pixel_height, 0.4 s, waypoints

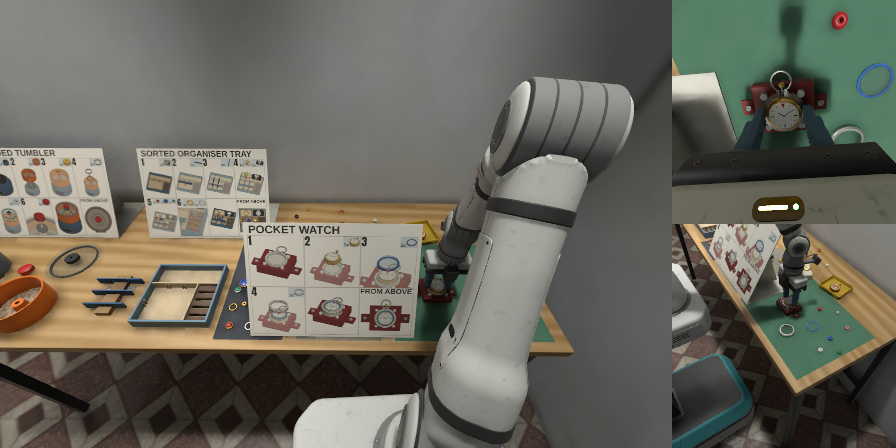R 288 672 458, -1 100 0, 100 1 -1, 47. Base. Camera 716, 0 69 72, 100 0 0

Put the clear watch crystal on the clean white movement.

R438280054500500500507 B500500500
